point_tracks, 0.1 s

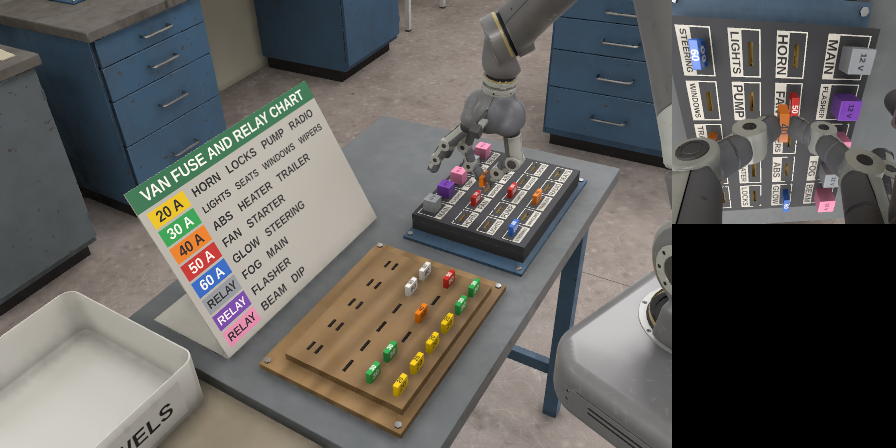R 288 -100 1295, 0 78 62, -82 -35 45, 1, tips 0 -14 174, 30 94 176, 0 11 177, -30 98 175. Camera 799, -9 -81 -58
0: (493.0, 116.1, 1.220)
1: (489.2, 172.7, 1.290)
2: (479.0, 169.2, 1.300)
3: (0.000, -0.014, 0.174)
4: (0.030, 0.094, 0.176)
5: (0.000, 0.011, 0.177)
6: (-0.030, 0.098, 0.175)

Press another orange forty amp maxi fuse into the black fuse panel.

0: (500.6, 103.8, 1.257)
1: (496.2, 159.0, 1.328)
2: (486.8, 155.9, 1.337)
3: (0.000, 0.017, 0.155)
5: (0.000, -0.038, 0.142)
6: (-0.030, 0.097, 0.176)
